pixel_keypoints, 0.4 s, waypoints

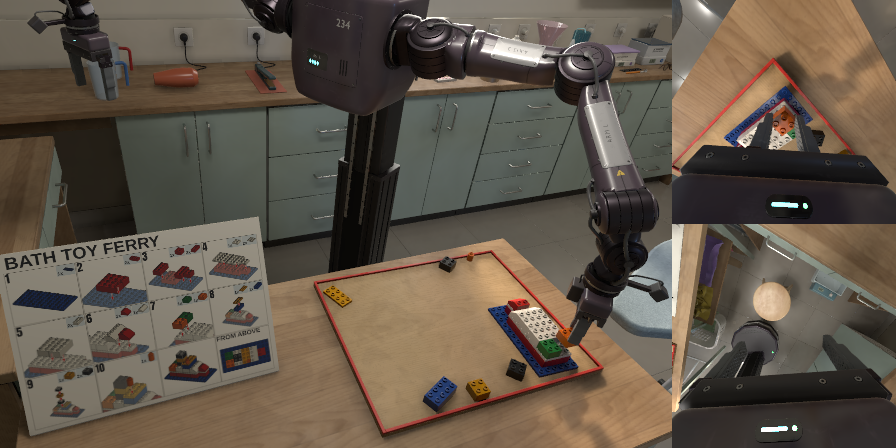R -543 -309 1089, -8 81 57, -79 -40 46, 110. L 472 211 949, -8 81 58, -46 48 -74, 31. Base. Camera 779, 8 -81 -57

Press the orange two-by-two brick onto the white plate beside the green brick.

R249212500277307500245283500 L760594505735672507737650502 B500500500
